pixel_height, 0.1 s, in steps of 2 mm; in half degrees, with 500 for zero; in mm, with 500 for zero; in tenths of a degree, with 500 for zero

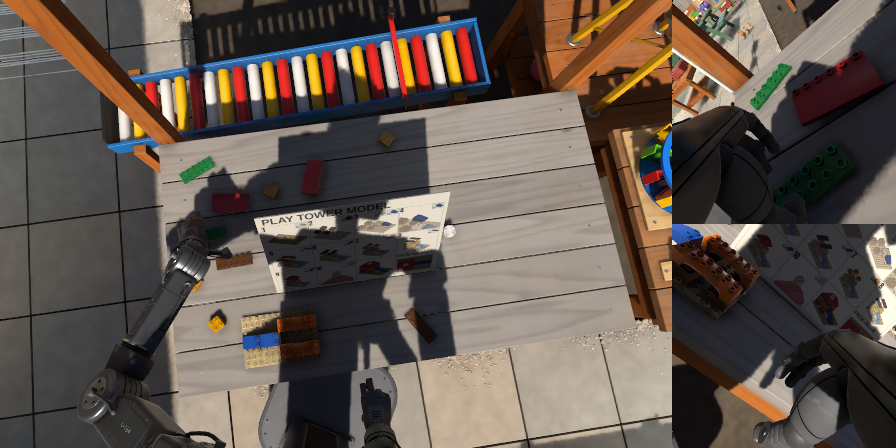R 87 1085 -227, 0 100 -1, -7 1 100, 42, tips 13 12 105, 19 67 106, 5 67 105, -8 34 55, -18 33 50. L -325 1141 174, 0 100 0, 31 0 -95, 27, tips 13 -12 91, 13 -67 91, 5 -37 62, -8 -34 56, -18 -33 50. Base. Camera 1933, 1 98 17, 100 -1 0

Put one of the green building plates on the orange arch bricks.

R366399424500500500499t500500500i500501500m500500500r500500500l500500500 L207235384501499500499t500499500i500501500m500500500r500500499l500500500 B500500500
